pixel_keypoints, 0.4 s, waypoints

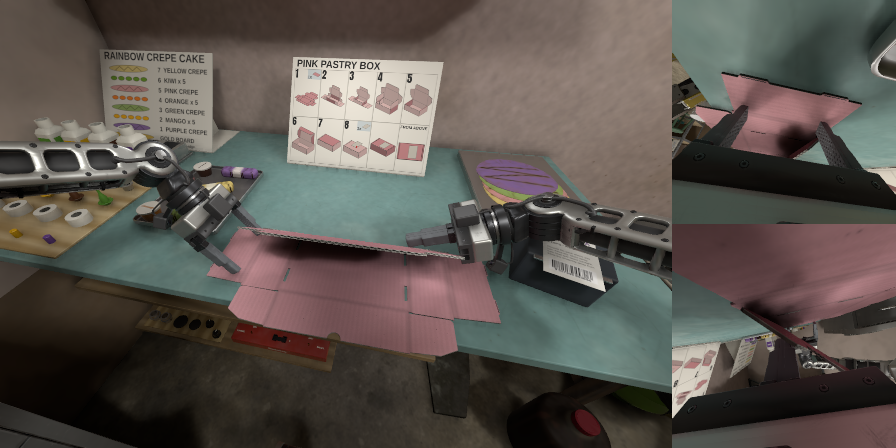R 147 30 486, -90 20 38, -17 66 -74, 0. L -181 47 509, 57 69 45, 20 -65 74, 95. Base. Camera 389, 0 -75 -66

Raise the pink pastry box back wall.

R643494517573508516574519517 L364478516423510519397575512
